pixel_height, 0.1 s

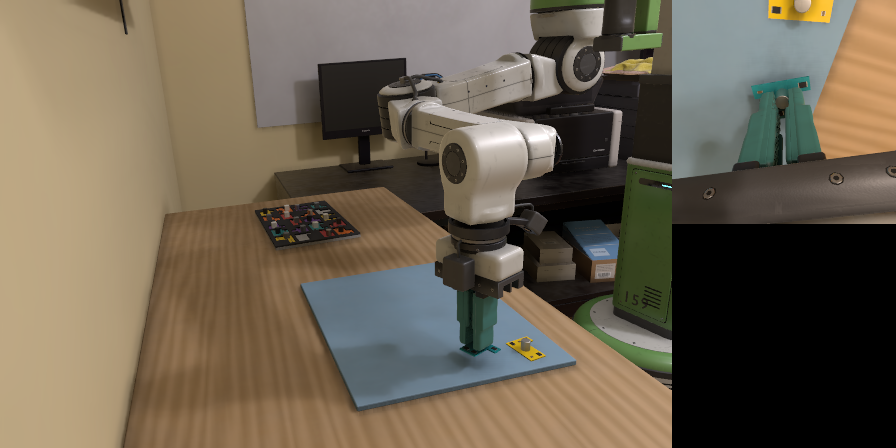R 155 356 601, 0 100 -1, 62 -1 -79, 10. Base. Camera 404, -2 32 95, 100 6 0

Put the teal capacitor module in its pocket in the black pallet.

R464315061500489500497 B500500500
